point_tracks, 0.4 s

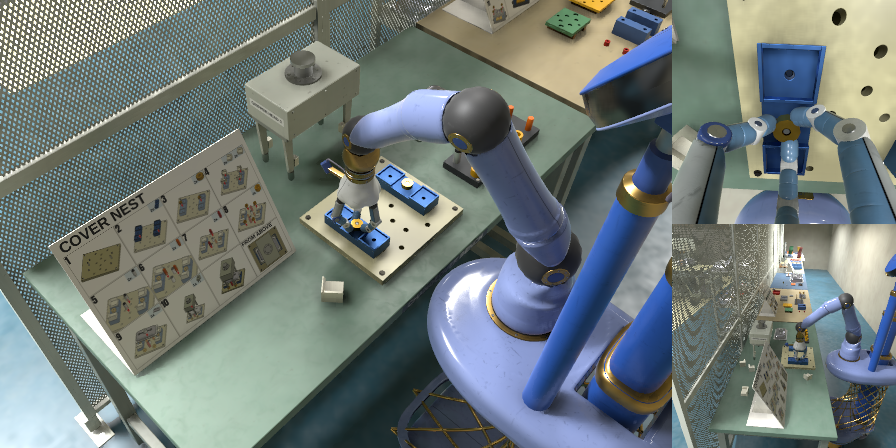R 46 1 1429, -1 67 74, 95 -23 22, 19, tips 0 -17 146, 20 4 146, -9 12 145. Base. Camera 1146, 0 -65 -76
0: (358.3, 183.9, 1.340)
1: (347.7, 225.6, 1.425)
2: (364.9, 221.4, 1.434)
3: (0.000, -0.017, 0.146)
4: (0.020, 0.004, 0.146)
5: (-0.009, 0.012, 0.145)
base: (0.000, 0.000, 0.000)

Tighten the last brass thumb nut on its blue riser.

0: (359.3, 183.1, 1.341)
1: (348.3, 222.2, 1.431)
2: (364.9, 222.9, 1.431)
3: (0.000, 0.009, 0.130)
4: (-0.019, -0.004, 0.121)
5: (0.014, -0.014, 0.122)
base: (0.000, 0.000, -0.001)
